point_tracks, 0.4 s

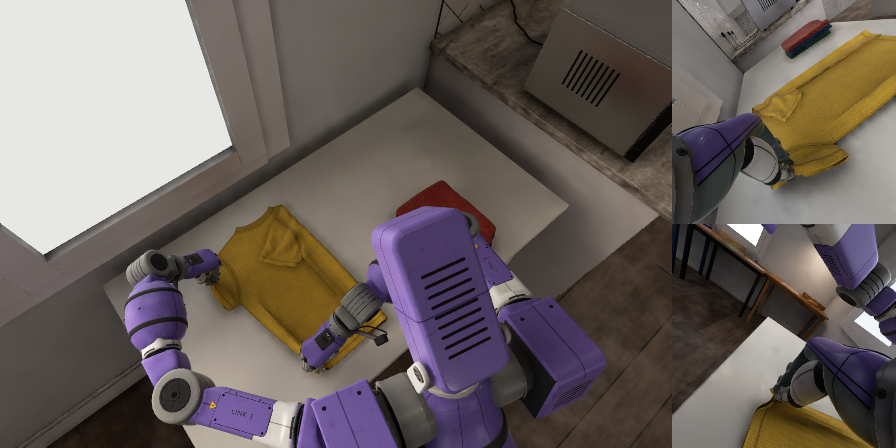R -43 340 1035, -13 59 80, -79 42 -44, 0, tips 14 42 125, 22 48 125, 9 53 127, -12 47 122. L -325 147 1137, -2 51 86, -71 59 -37, 0, tips 15 -38 125, 21 -52 126, 4 -50 125, -13 -47 122. Base. Camera 1114, -1 -50 -87
0: (322.5, 346.7, 0.939)
1: (320.4, 362.2, 1.039)
2: (313.7, 366.8, 1.030)
3: (0.014, 0.042, 0.125)
4: (0.022, 0.048, 0.125)
5: (0.009, 0.053, 0.127)
6: (-0.012, 0.047, 0.122)
10: (200.4, 258.6, 1.034)
11: (208.7, 281.1, 1.133)
12: (214.9, 276.2, 1.140)
13: (0.015, -0.038, 0.125)
14: (0.021, -0.052, 0.126)
15: (0.004, -0.050, 0.125)
16: (-0.013, -0.047, 0.122)
base: (0.000, 0.000, 0.000)

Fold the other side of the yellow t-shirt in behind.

0: (322.5, 346.5, 0.939)
1: (320.4, 362.1, 1.039)
2: (313.6, 366.8, 1.030)
3: (0.019, 0.075, 0.108)
4: (0.019, 0.029, 0.115)
5: (0.005, 0.039, 0.120)
10: (209.1, 245.7, 1.020)
11: (214.6, 271.0, 1.117)
12: (221.0, 266.3, 1.125)
13: (0.019, -0.075, 0.108)
14: (0.019, -0.030, 0.116)
15: (0.005, -0.042, 0.120)
